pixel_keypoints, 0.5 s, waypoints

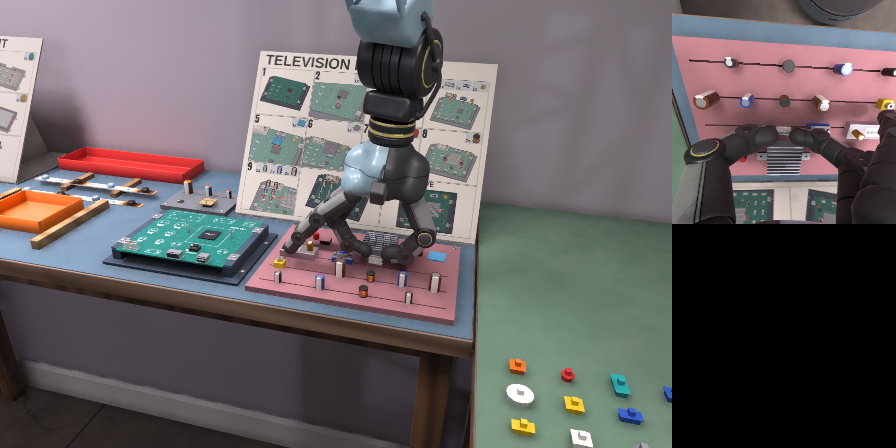R 58 47 739, -7 89 45, -97 -18 19, 12, tips 0 -19 158, 30 120 160, 0 17 160, -30 121 160. Camera 379, 2 -90 -43

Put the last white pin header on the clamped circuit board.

R540397478540518480521513479t500501499i500501500m500499499r500500500
